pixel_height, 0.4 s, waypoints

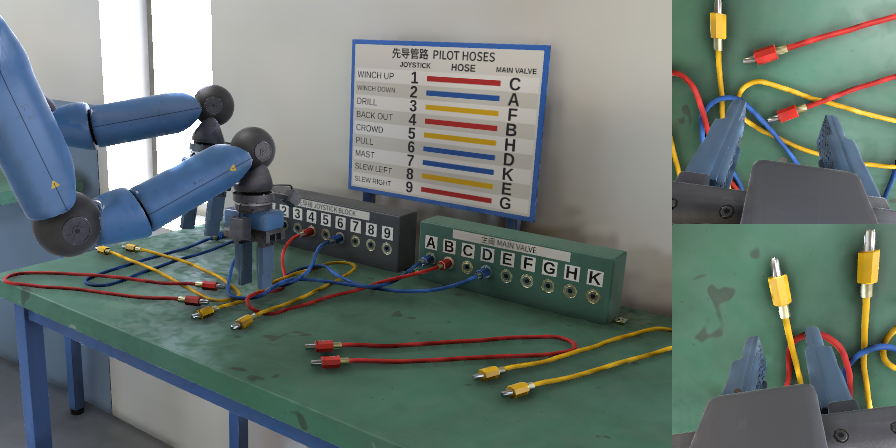R -130 415 1222, 2 100 -5, -82 4 57, 34. L -245 355 1345, -11 99 -13, -75 0 66, 60. Base. Camera 495, 1 25 97, 100 -2 0

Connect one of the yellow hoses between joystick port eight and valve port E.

R245312025490499513500 L199225139 B500500500
